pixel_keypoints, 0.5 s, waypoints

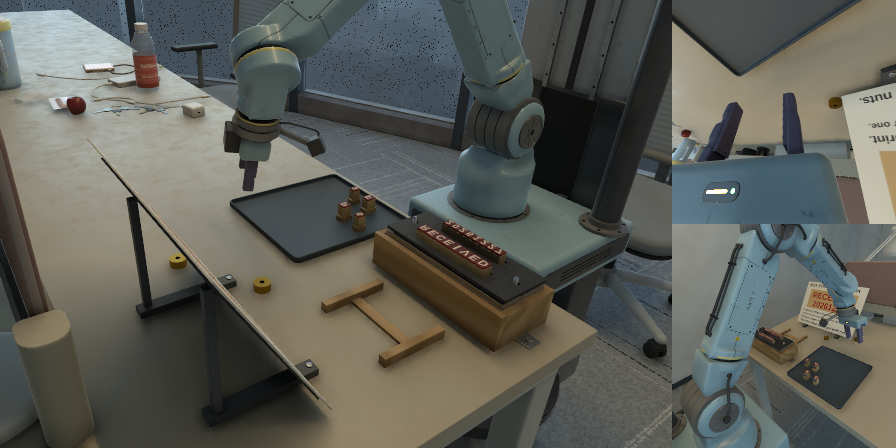R -135 -66 845, -22 76 61, 22 65 -73, 50. Camera 1211, 5 -87 -49

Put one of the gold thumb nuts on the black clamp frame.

R393341508362448453401469489
